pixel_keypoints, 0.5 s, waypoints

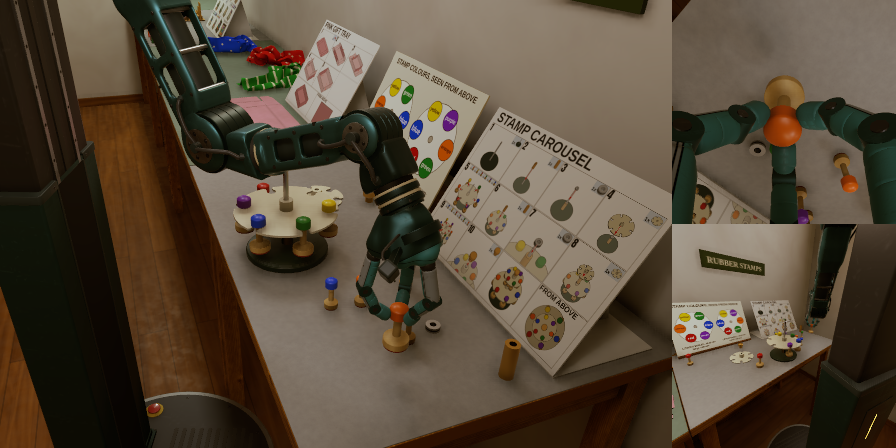R 86 116 771, -2 87 49, -67 -38 64, 22, tips 0 -20 152, 16 9 151, -16 9 151. Base. Camera 1451, 2 -87 -49

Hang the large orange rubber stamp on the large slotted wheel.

R554409600555523601541513586t500507497i491495496m509496496 B500500500
